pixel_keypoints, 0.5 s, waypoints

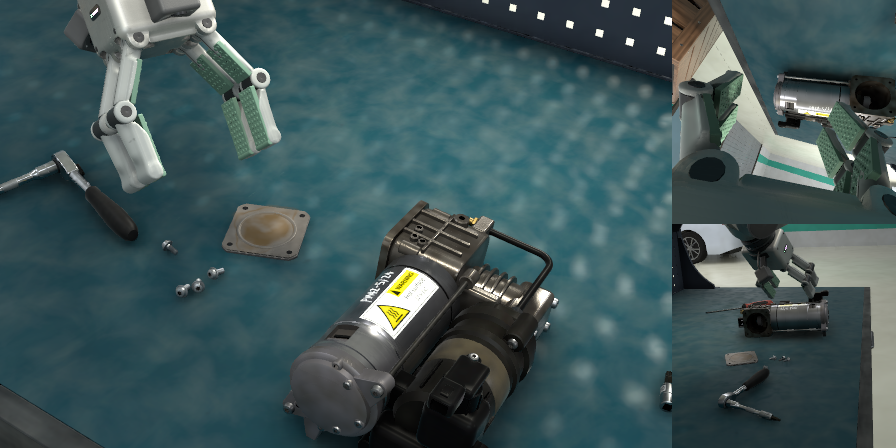R -99 -51 744, 34 94 1, 78 -29 56, 86. Camera 576, 3 -80 -61

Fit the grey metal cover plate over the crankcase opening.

R264251628359431649397335665
